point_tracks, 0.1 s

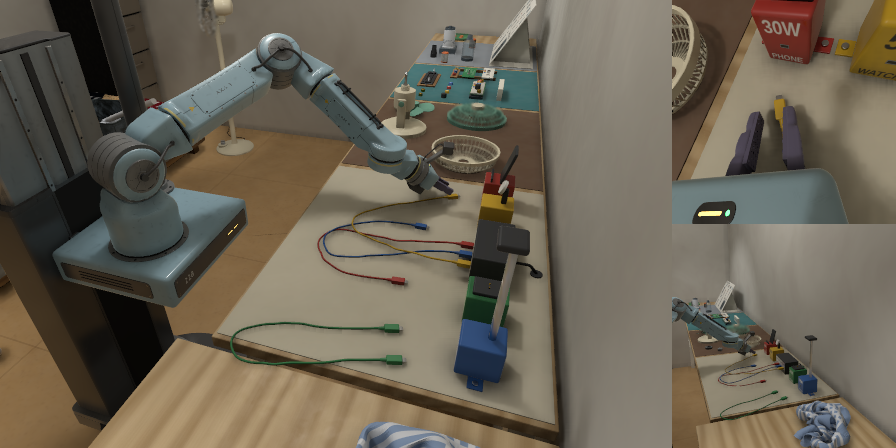R 277 -87 1140, 82 40 40, 12 56 -82, 24. Base. Camera 608, -2 -83 -56
0: (409.6, 166.5, 1.092)
1: (443.4, 184.0, 1.158)
2: (449.1, 192.6, 1.122)
base: (0.000, 0.000, 0.000)

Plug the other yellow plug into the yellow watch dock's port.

0: (413.8, 171.3, 1.099)
1: (447.0, 188.2, 1.166)
2: (452.9, 196.9, 1.130)
